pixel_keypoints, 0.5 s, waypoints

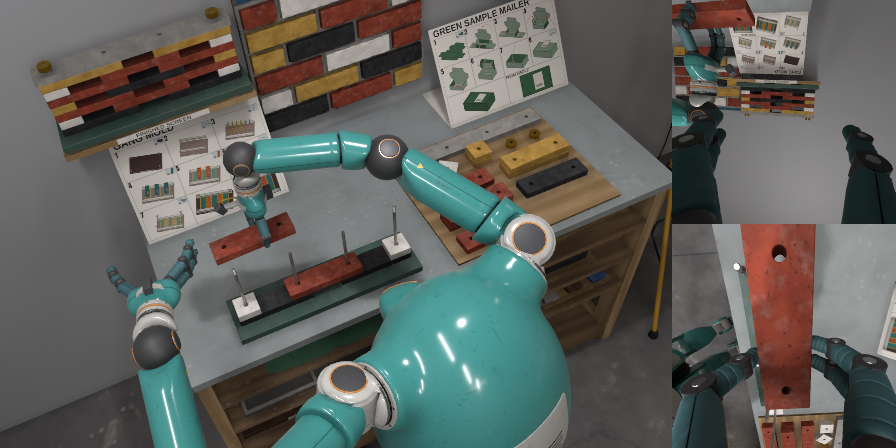R -171 19 1561, 10 64 76, -39 -68 62, 49, tips 0 -33 145, 12 34 146, -12 34 146. L -338 69 1254, -25 -53 81, -95 28 -11, 126, tips 0 75 145, 12 -74 147, -12 -74 147. Base. Camera 1421, -10 -65 -76

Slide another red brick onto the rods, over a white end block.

R423479483436544487428519481t500535486i500471492m500471492 L319615500 B500500500
